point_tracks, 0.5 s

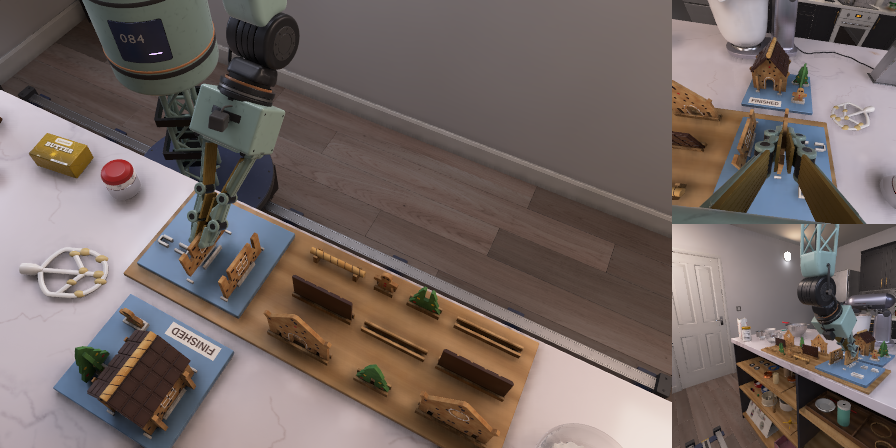R -226 15 948, -33 91 26, -88 -40 27, 7. Base. Camera 892, 0 -55 -84
0: (222.8, 166.2, 0.917)
1: (209.4, 234.8, 0.945)
2: (196.8, 228.5, 0.952)
base: (0.000, 0.000, 0.000)

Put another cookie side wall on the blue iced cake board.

0: (223.6, 167.0, 0.918)
1: (210.7, 235.5, 0.947)
2: (197.5, 229.0, 0.954)
